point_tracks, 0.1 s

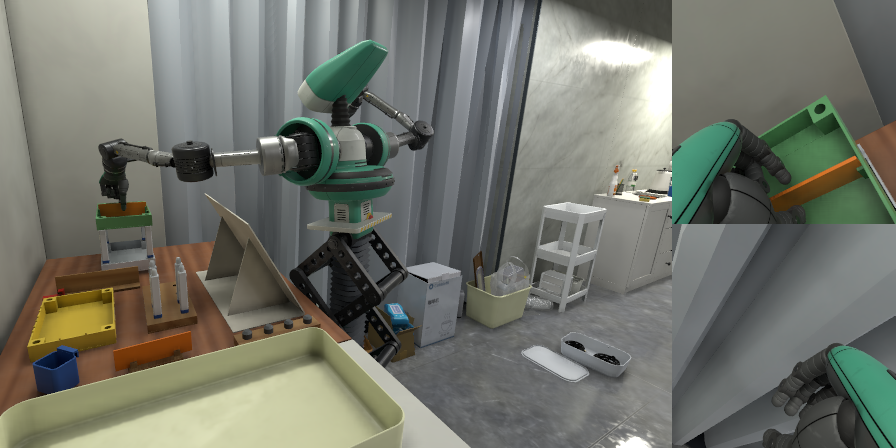R 24 -428 1736, -6 97 25, -59 -24 77, 20, tips 15 29 124, 21 65 126, 4 64 125, -12 65 121, -27 67 109. L -730 -63 1251, -1 97 24, 60 20 -77, 11, tips 15 -28 124, 15 -66 126, 7 -43 73, -10 -40 66, -21 -39 59. Base. Camera 479, 4 -97 -25
0: (341.7, 106.3, 1.705)
1: (342.7, 133.0, 1.720)
2: (337.6, 132.6, 1.751)
3: (0.015, 0.029, 0.124)
4: (0.021, 0.065, 0.126)
5: (0.004, 0.064, 0.125)
6: (-0.012, 0.065, 0.121)
7: (-0.027, 0.067, 0.109)
10: (117.0, 169.4, 1.223)
11: (122.3, 205.4, 1.239)
12: (120.9, 203.9, 1.263)
13: (0.015, -0.028, 0.124)
14: (0.015, -0.066, 0.126)
15: (0.007, -0.043, 0.073)
16: (-0.010, -0.040, 0.066)
17: (-0.021, -0.039, 0.059)
base: (0.000, 0.000, 0.000)

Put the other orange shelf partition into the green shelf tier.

0: (341.7, 106.3, 1.705)
1: (342.8, 133.0, 1.720)
2: (337.6, 132.6, 1.751)
4: (0.021, 0.065, 0.125)
7: (-0.028, 0.066, 0.109)
10: (116.6, 161.3, 1.213)
11: (121.9, 197.6, 1.231)
12: (120.6, 196.5, 1.253)
13: (0.015, -0.031, 0.124)
14: (0.015, -0.062, 0.125)
15: (0.006, -0.043, 0.074)
17: (-0.021, -0.039, 0.060)
